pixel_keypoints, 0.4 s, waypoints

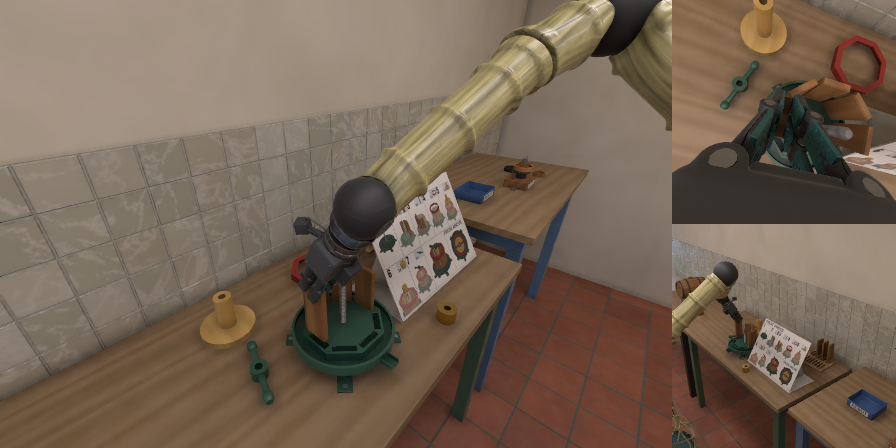R -42 120 585, -35 61 71, 70 -34 63, 11. Base. Camera 575, -2 -89 -45

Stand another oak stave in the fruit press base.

R500544504474597510481591497
